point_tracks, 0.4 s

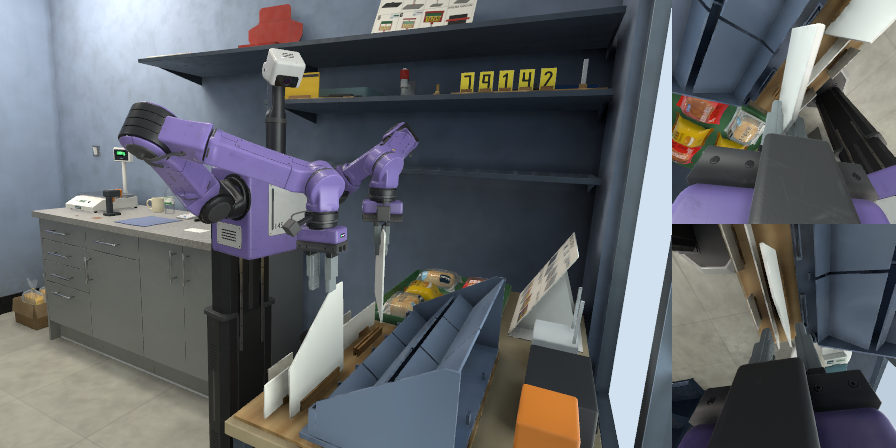R -28 125 864, 0 99 16, 88 7 -47, 29. L 112 64 1032, -2 98 17, -100 -2 2, 8. Base. Camera 1359, 3 -98 -17
0: (320.8, 226.4, 0.845)
1: (311.2, 281.5, 0.875)
2: (331.7, 284.8, 0.852)
10: (381.5, 200.7, 1.012)
11: (374.1, 248.4, 1.033)
12: (385.4, 248.6, 1.032)
base: (0.000, 0.000, 0.000)

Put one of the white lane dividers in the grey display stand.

0: (320.7, 226.4, 0.845)
1: (311.1, 281.5, 0.875)
2: (331.7, 284.8, 0.852)
10: (395.8, 193.9, 0.986)
11: (389.5, 243.3, 1.004)
12: (397.0, 242.9, 1.010)
